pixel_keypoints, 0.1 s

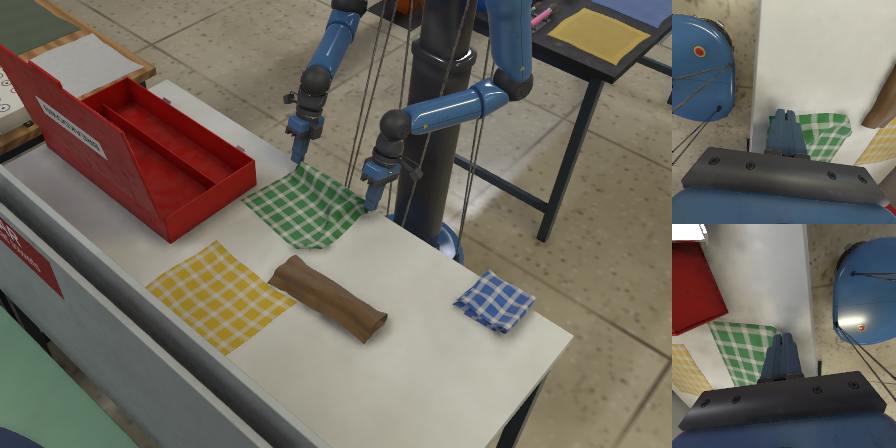R -103 -179 1908, -23 82 52, 63 -28 73, 2. L 89 -49 1790, -23 82 52, -63 28 -73, 2. Base. Camera 1305, 3 -69 -72

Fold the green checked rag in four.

R476342512464402514468400511 L551410513537472514541470511 B500500500
